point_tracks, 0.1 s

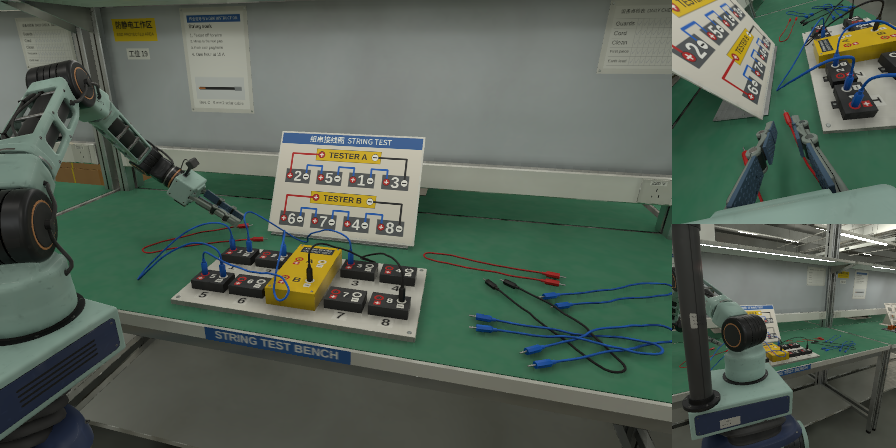R -286 -18 1225, 82 56 14, -9 37 -92, 28. Base. Camera 1357, -1 -93 -37
0: (196.4, 192.3, 1.208)
1: (235.8, 213.4, 1.247)
2: (230.5, 219.5, 1.202)
base: (0.000, 0.000, 0.000)

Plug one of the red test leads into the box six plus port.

0: (202.1, 197.5, 1.203)
1: (241.5, 218.0, 1.246)
2: (237.2, 224.3, 1.202)
